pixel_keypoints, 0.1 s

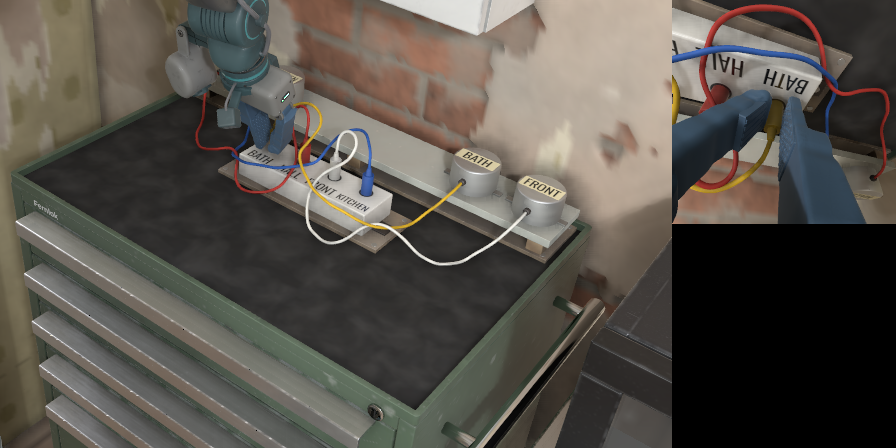R -99 -123 1304, 12 53 84, -82 -43 39, 13. Base. Camera 753, 8 -80 -60

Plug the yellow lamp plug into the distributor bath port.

R413297504434384505424375501 B500500500
